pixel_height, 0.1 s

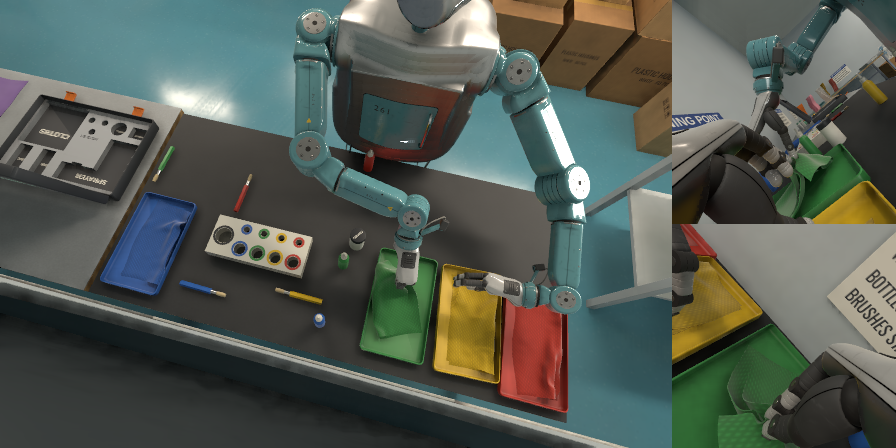R 194 921 226, 0 100 0, -11 0 -99, 0, tips 15 38 126, 20 50 126, 5 49 127. L 363 926 212, -60 79 15, 78 61 -13, 45, tips 15 -17 124, 21 -77 126, 4 -77 125. Base. Camera 1003, 1 92 38, 100 -2 0

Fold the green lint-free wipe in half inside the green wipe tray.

R397277086500500500500t501521492i499489496m500492496 L464283077500500500501t500500500i500500500m500500500 B500500500
